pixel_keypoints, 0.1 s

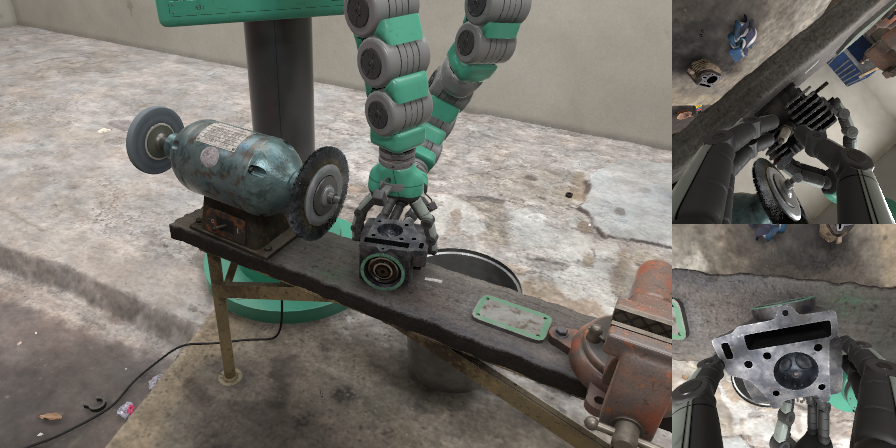R 103 24 989, 2 85 52, -91 -19 35, 121, tips 0 -70 146, 12 66 147, -12 69 146. L 123 6 1081, -26 72 -65, 63 -38 -68, 19, tips 0 20 145, 12 -13 145, -12 -18 146. Camera 1059, 0 -85 -53

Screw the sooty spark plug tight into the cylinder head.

R558428500591529503523507497t500527505i500478503m500478504 L572441500570497499553508501t500500501i500495501m500499500
